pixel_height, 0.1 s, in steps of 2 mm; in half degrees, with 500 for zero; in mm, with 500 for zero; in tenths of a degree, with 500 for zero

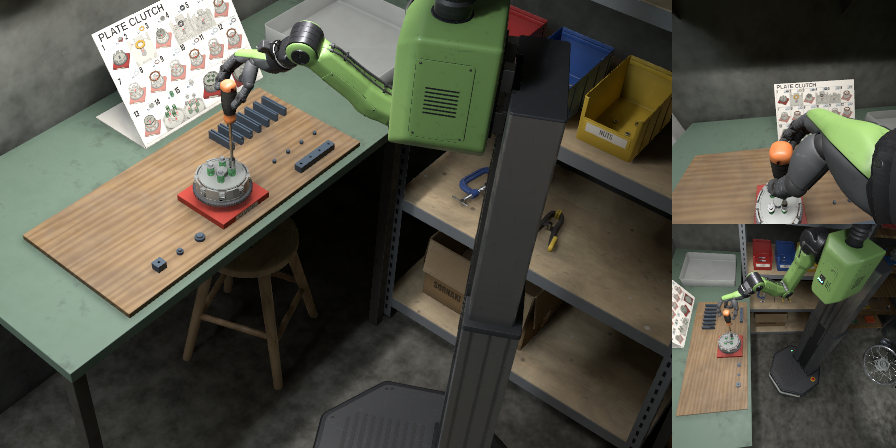R -182 1157 1609, -50 83 -27, -48 0 88, 53, tips 15 13 124, 24 81 126, 7 81 125, -10 40 66. Base. Camera 2317, 3 69 73, 100 -4 0

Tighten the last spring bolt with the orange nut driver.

R228093580507492488501t500500499i500500500m500500500r500500500 B500500500
